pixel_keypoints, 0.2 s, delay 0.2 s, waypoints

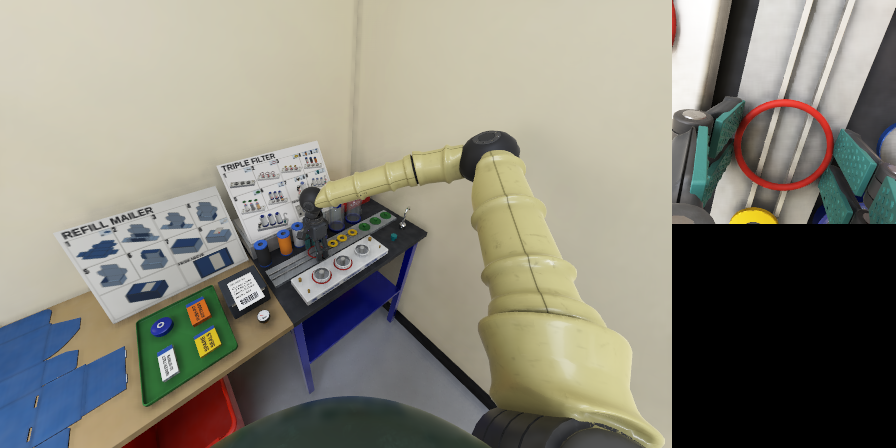R -77 101 879, 0 78 63, -61 -50 62, 69. Base. Head -16 39. Camera 1465, 0 -78 -63

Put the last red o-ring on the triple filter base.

R482492477489537482478521475 B500500500
